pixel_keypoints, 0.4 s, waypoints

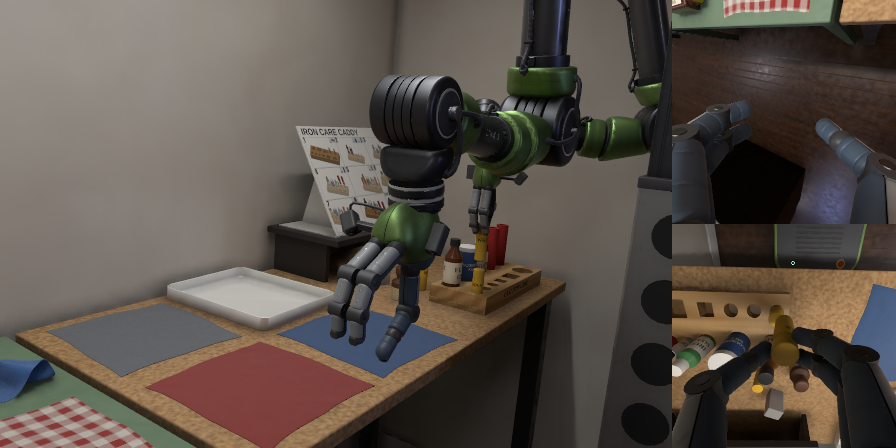R 323 5 1302, -5 98 17, -51 12 -85, 16, tips 0 -18 145, 12 15 146, -12 15 146. L 33 115 604, -38 90 -24, 50 41 76, 60, tips 0 39 145, 12 -38 146, -12 -38 146. Base. Camera 1226, 6 -98 -19

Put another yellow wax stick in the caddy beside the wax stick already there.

R657438540654515534650517545t500509497i500492497m500492497 L572509500550682503512648497t500500500i500500500m500500500
